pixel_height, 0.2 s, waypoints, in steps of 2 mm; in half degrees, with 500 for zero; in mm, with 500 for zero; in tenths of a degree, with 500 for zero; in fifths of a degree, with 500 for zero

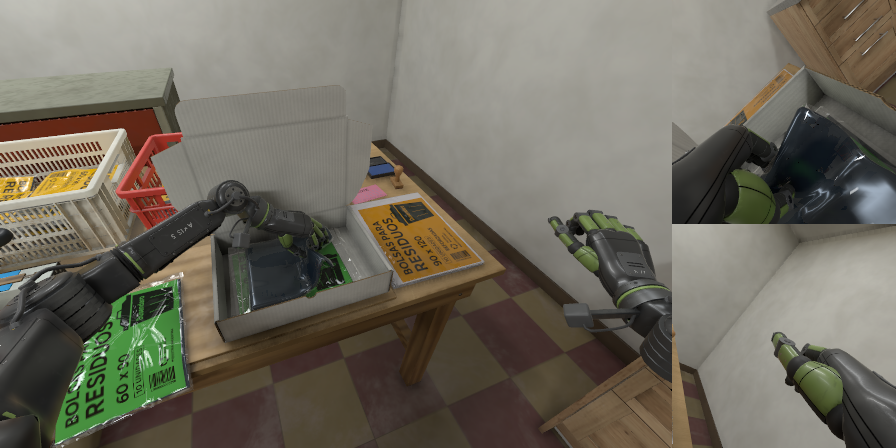R 424 379 373, 13 68 72, 11 -74 67, 0, tips 64 96 80, 23 80 105, 4 84 111, -13 78 106, -31 68 91. L -74 501 483, 17 98 6, -96 18 -19, 3, tips 14 -45 121, 21 -59 125, 4 -68 124, -12 -103 122, -28 -87 110. Base. Head 10 40. Camera 1345, 0 64 77, 100 0 0

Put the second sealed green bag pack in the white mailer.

R567250483500500500501t500500500i500500500m500500500l500500500 L303254422500499499497t503493497i499508497m500502499r500499500l500500500 B500500500
